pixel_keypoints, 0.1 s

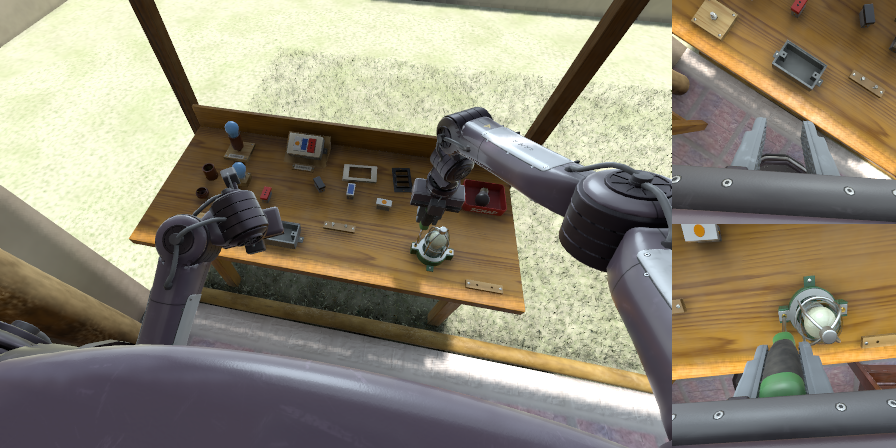R 232 -14 797, 1 54 84, 98 18 -12, 29. L -165 22 658, -12 15 98, 96 -25 15, 34. Base. Head 11 57. Camera 840, 0 -54 -84

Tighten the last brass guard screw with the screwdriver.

R603447504586488504593495503 L413502500434509500409519500 B500500500
